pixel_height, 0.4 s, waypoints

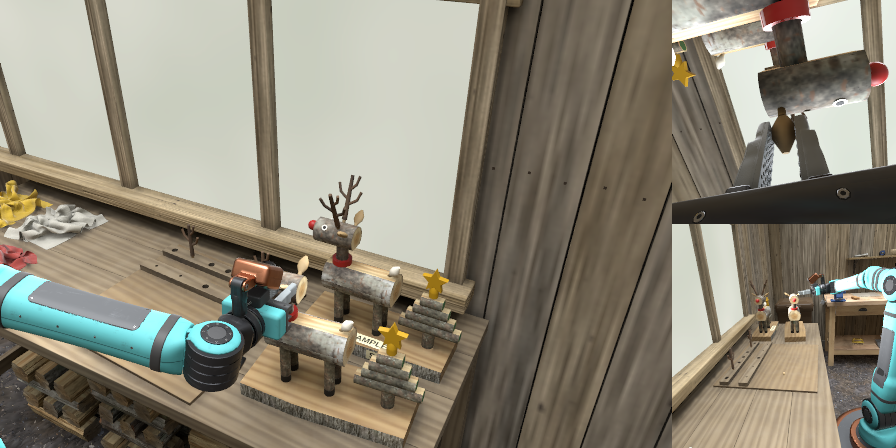R -89 633 843, 40 11 91, -92 1 40, 20. Base. Camera 930, 1 50 86, 100 -1 0

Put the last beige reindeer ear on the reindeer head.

R283288298500500501517 B500500500
